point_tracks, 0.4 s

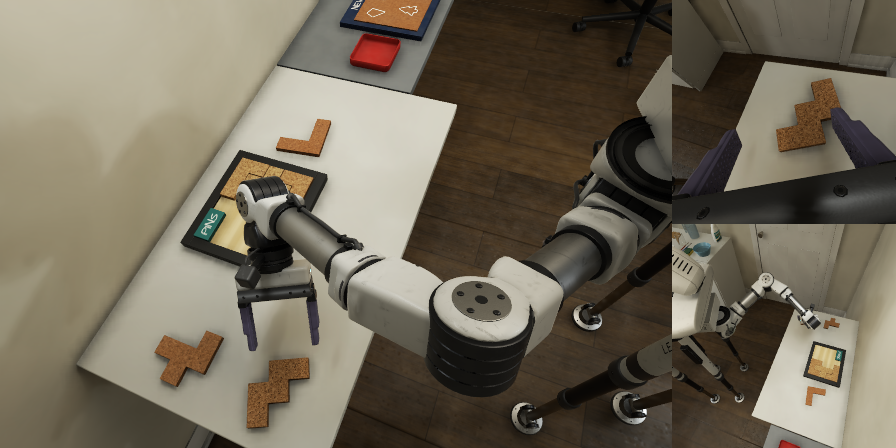R -83 182 690, 11 98 19, -99 11 5, 89. Base. Camera 1589, -9 -50 -86
0: (271.9, 265.3, 0.668)
1: (316.6, 334.4, 0.688)
2: (248.9, 340.9, 0.693)
base: (0.000, 0.000, 0.000)

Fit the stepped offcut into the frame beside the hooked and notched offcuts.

0: (272.4, 264.9, 0.667)
1: (317.0, 334.0, 0.687)
2: (249.2, 340.5, 0.692)
base: (0.044, 0.020, 0.002)
